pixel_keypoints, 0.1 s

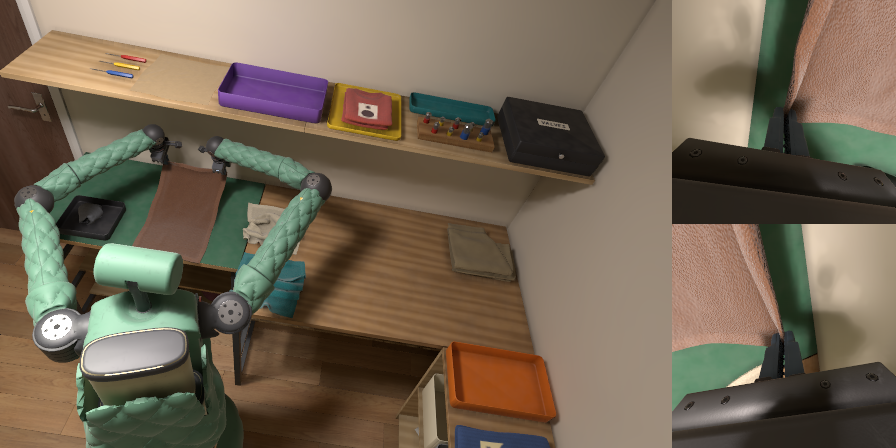R -517 -242 2025, -10 38 92, 15 -91 39, 4. L -777 -288 2015, -10 39 92, -14 91 -40, 4. Base. Camera 1547, 15 -67 -73

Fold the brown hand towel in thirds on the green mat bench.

R385397506388418507388416504 L324380506332404507332400504 B500500500
